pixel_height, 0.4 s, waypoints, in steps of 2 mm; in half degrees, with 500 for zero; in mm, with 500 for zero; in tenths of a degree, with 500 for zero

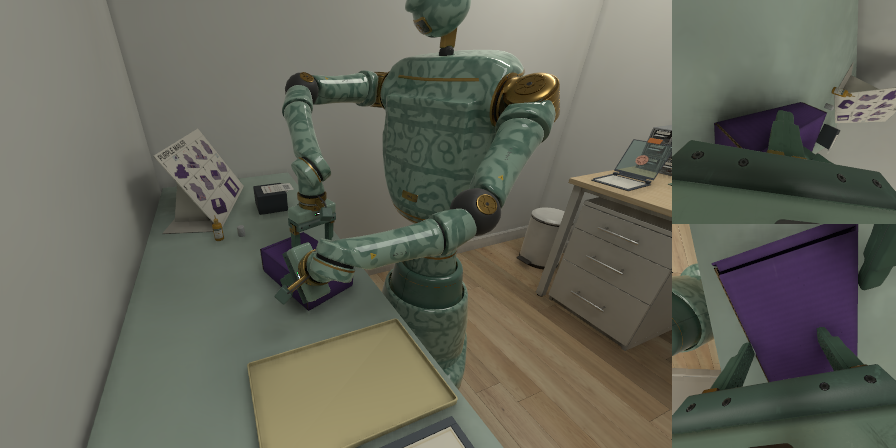R -63 430 691, -2 100 -1, -79 -2 -62, 85. L -116 449 580, -54 64 55, -40 -76 50, 0. Base. Camera 1314, 0 46 89, 100 1 0

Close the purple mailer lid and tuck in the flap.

R313249438501500498499 L286280432 B500500500
